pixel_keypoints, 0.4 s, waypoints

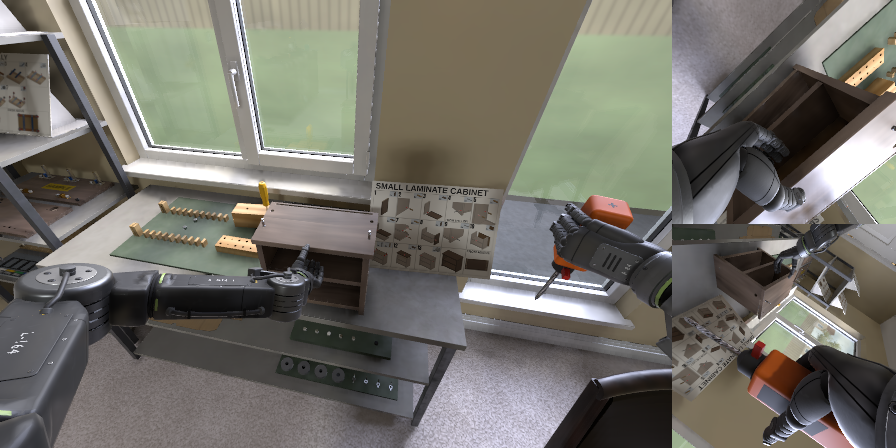R 364 13 429, 44 -40 81, -90 -24 37, 38, tips 5 2 106, 17 61 109, 3 45 101, -10 45 98, -27 63 93. L -70 79 698, 18 -68 71, -2 -73 -68, 42, tips 13 -12 104, 17 -67 106, 3 -67 106, -11 -67 102, -23 -68 92. Base. Head 12 38. Camera 1483, 0 -79 -62

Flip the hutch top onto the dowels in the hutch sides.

R763575499756516506721506493t498519501i499481497m501489493r501491495l500499500 L463581555475511547477538551t500500500i500500500m500500500r500500500l500500500 B500500500
